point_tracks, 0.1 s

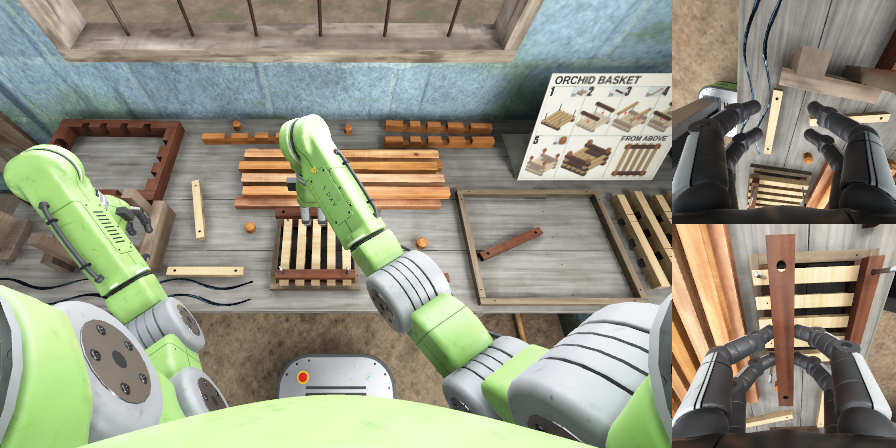R -50 -29 779, 1 47 88, -1 88 -47, 15, tips 18 -15 146, 18 16 146, -18 16 146, -18 -15 146. L -444 43 704, 0 47 88, -17 -87 47, 51, tips 19 34 147, 18 -34 146, -18 -34 147, -18 34 146. Base. Head 0 62. Camera 1604, 0 -47 -88
0: (311.0, 183.1, 0.674)
1: (315.3, 205.3, 0.788)
2: (314.7, 217.6, 0.771)
3: (0.018, -0.015, 0.146)
4: (0.018, 0.016, 0.146)
5: (-0.018, 0.016, 0.146)
6: (-0.018, -0.015, 0.146)
10: (101.9, 215.8, 0.598)
11: (138.7, 228.3, 0.721)
12: (134.7, 257.0, 0.687)
13: (0.019, 0.034, 0.147)
14: (0.018, -0.034, 0.146)
15: (-0.018, -0.034, 0.147)
16: (-0.018, 0.034, 0.146)
base: (0.000, 0.000, 0.000)
head: (-0.001, 1.081)

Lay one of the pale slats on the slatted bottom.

0: (308.0, 182.1, 0.675)
1: (312.3, 206.6, 0.786)
2: (312.0, 213.7, 0.777)
3: (0.018, 0.010, 0.133)
4: (0.018, -0.019, 0.125)
5: (-0.018, -0.020, 0.125)
6: (-0.018, 0.020, 0.125)
10: (113.0, 196.0, 0.613)
11: (140.9, 213.0, 0.734)
12: (150.7, 236.4, 0.706)
13: (0.019, 0.033, 0.147)
14: (0.018, -0.035, 0.147)
16: (-0.018, 0.033, 0.147)
head: (-0.001, 1.080)
